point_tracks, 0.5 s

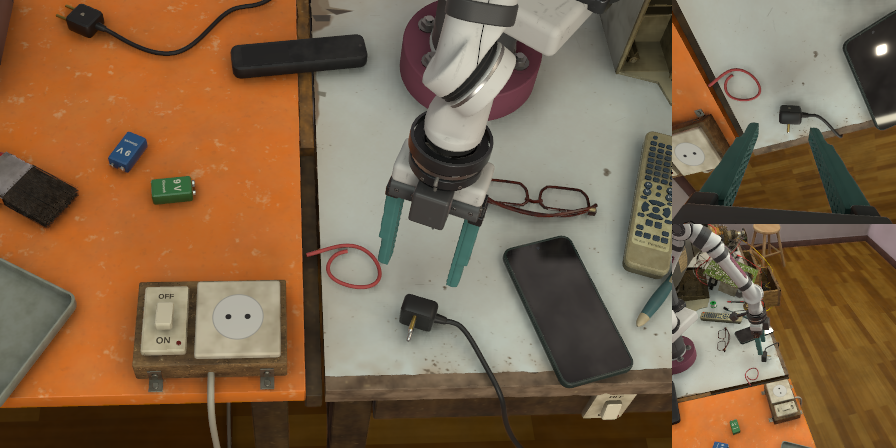R 82 36 913, -8 64 76, 94 31 -16, 58. Camera 874, 3 -55 -83
0: (440.7, 176.5, 0.821)
1: (381.8, 247.7, 0.919)
2: (458.4, 273.6, 0.907)

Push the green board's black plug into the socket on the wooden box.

0: (446.0, 197.2, 0.843)
1: (388.1, 268.2, 0.939)
2: (464.3, 290.7, 0.928)
